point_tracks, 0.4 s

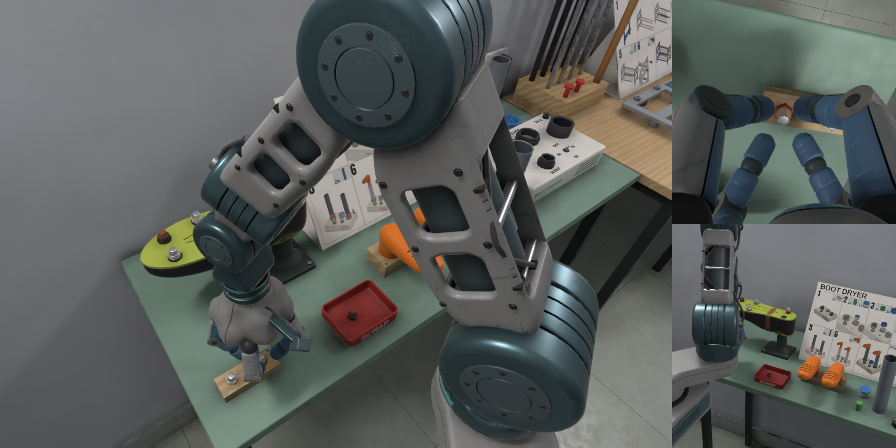R -115 191 683, -2 70 71, -100 0 -4, 30, tips 0 -24 158, 25 0 158, 0 25 158, -25 0 157. Base. Camera 677, 2 -70 -71
0: (249.7, 303.5, 0.598)
1: (275.1, 349.4, 0.684)
2: (241.7, 349.9, 0.682)
3: (0.000, -0.024, 0.158)
4: (0.025, 0.000, 0.158)
5: (0.000, 0.025, 0.158)
6: (-0.025, 0.000, 0.157)
base: (0.000, 0.000, 0.000)

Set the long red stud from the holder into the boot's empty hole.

0: (251.6, 310.1, 0.610)
1: (270.8, 354.4, 0.696)
2: (248.9, 354.8, 0.695)
3: (0.000, -0.014, 0.158)
4: (0.015, 0.000, 0.158)
5: (0.000, 0.017, 0.158)
6: (-0.017, 0.000, 0.158)
